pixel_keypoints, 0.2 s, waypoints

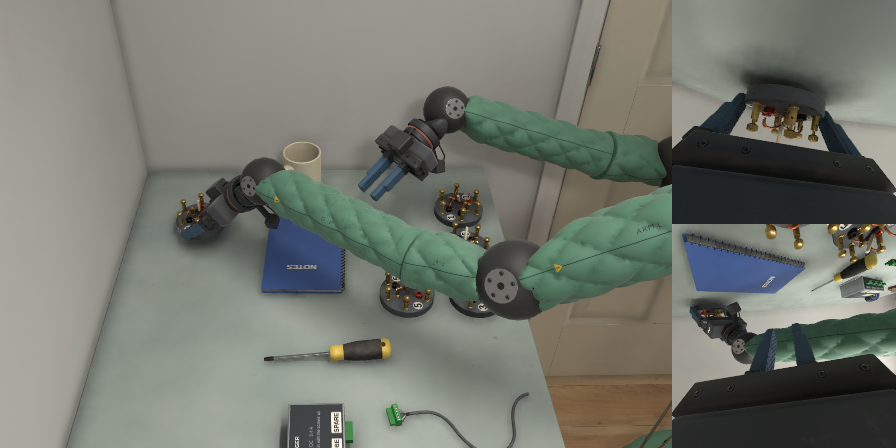R 65 -65 1326, -69 72 -10, 63 52 -58, 24. L -271 -13 1450, -67 31 67, -41 60 -69, 99. Camera 1769, 0 -76 -66

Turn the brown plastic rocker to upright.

R577378500 L401464508352519508379472503
